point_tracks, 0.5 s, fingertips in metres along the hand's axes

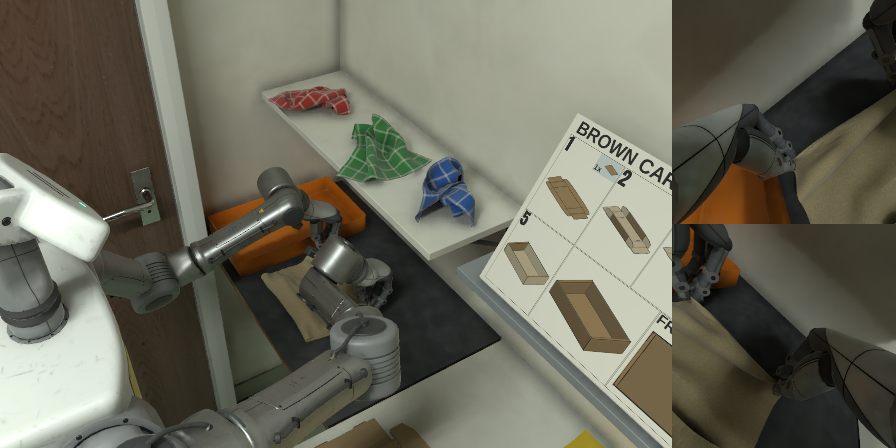R 74 170 1471, 1 77 64, 74 -43 51, 0, tips 17 41 136, 25 54 136, 6 53 136, -11 51 132. L -25 54 1605, 1 77 64, -89 30 -35, 0, tips 17 -40 135, 26 -54 135, 7 -53 136, -11 -52 131. Base. Camera 1108, -1 -77 -64
0: (369.0, 259.3, 1.394)
1: (364.4, 300.4, 1.466)
2: (370.8, 296.0, 1.476)
3 thumb: (0.017, 0.041, 0.136)
4 index: (0.025, 0.054, 0.136)
5 middle: (0.006, 0.053, 0.136)
6 ring: (-0.011, 0.051, 0.132)
10: (323.8, 206.8, 1.529)
11: (321.1, 246.3, 1.602)
12: (328.3, 243.8, 1.609)
13 thumb: (0.017, -0.040, 0.135)
14 index: (0.026, -0.054, 0.135)
15 middle: (0.007, -0.053, 0.136)
16 ring: (-0.011, -0.052, 0.131)
base: (0.000, 0.000, 0.000)

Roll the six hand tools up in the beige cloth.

0: (362.4, 250.2, 1.365)
1: (358.0, 292.7, 1.436)
2: (364.5, 288.3, 1.447)
3 thumb: (0.019, 0.057, 0.131)
4 index: (0.023, 0.045, 0.132)
5 middle: (0.006, 0.048, 0.134)
6 ring: (-0.011, 0.052, 0.131)
10: (315.9, 195.6, 1.500)
11: (313.4, 236.5, 1.572)
12: (320.9, 234.0, 1.579)
13 thumb: (0.019, -0.056, 0.131)
14 index: (0.024, -0.046, 0.133)
15 middle: (0.006, -0.049, 0.134)
16 ring: (-0.012, -0.052, 0.131)
